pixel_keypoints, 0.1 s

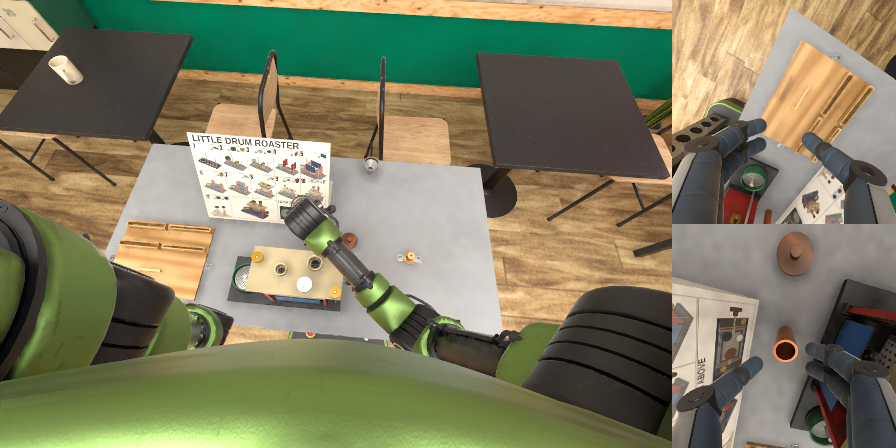R -85 17 858, -1 40 91, 25 89 -39, 46, tips 0 -32 145, 12 31 146, -12 31 146. L -579 98 680, 0 41 91, -32 -86 39, 38, tips 0 28 145, 12 -27 146, -12 -27 146. Base. Camera 896, 0 -41 -91

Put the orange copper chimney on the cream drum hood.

R467483508469492509474524505t500500500i500500500m500500500 L215534500261541502261578498t500500500i500500500m500500500 B500500500
